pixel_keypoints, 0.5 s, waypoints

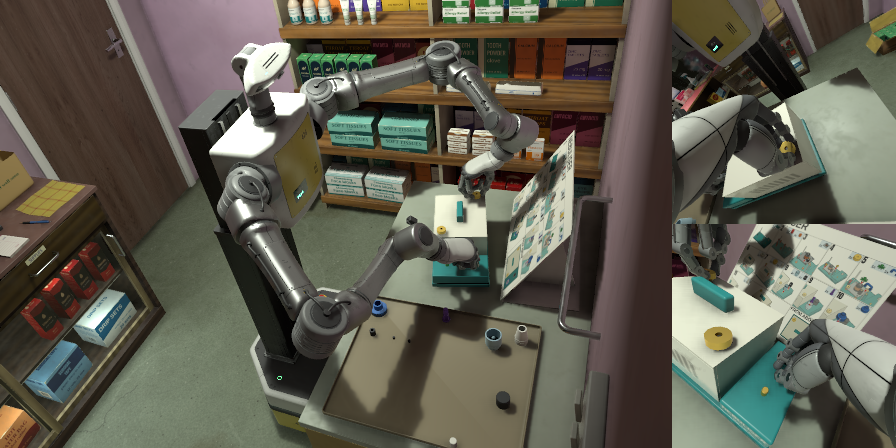R 341 107 1497, 23 51 83, 96 -23 -13, 0, tips 18 46 133, 26 60 136, 6 56 132, -11 44 70. L 411 -92 1602, 17 75 64, 98 -9 -15, 14, tips 16 -35 133, 26 -65 135, 5 -66 134, -11 -44 68. Base. Camera 1168, -18 -74 -65

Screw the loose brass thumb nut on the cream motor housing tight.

R621530504617563504628561503t499495502i500500500m501505504r500500500 L639402499643454497634450501t500501500i501499500m500499500r500500499 B500500500
